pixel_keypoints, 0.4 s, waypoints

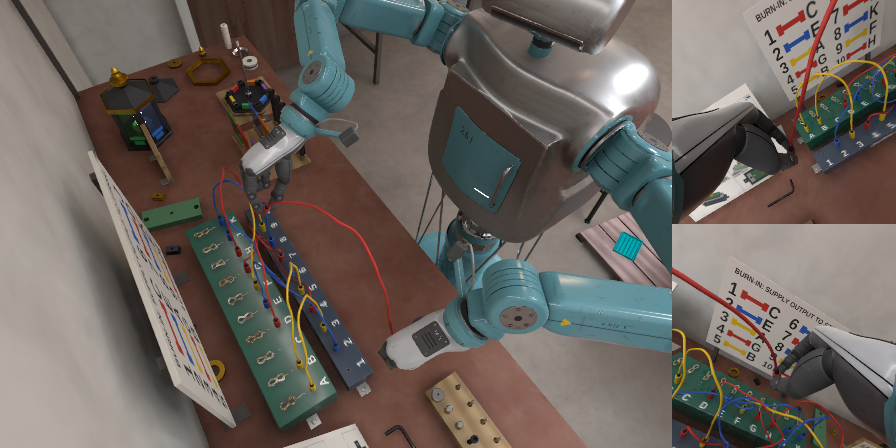R -120 -32 726, -11 80 59, -87 21 -44, 1, tips 14 35 124, 16 58 125, 7 45 63. L 95 194 665, -11 37 92, 85 -45 28, 1, tips 14 -35 124, 16 -59 125, 7 -44 65. Base. Camera 890, -2 -56 -83

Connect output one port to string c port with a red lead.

R404441476413545447404548449t502512496i502489496m500500500 L583723477555700486546709488t501494499i501506498m500500500
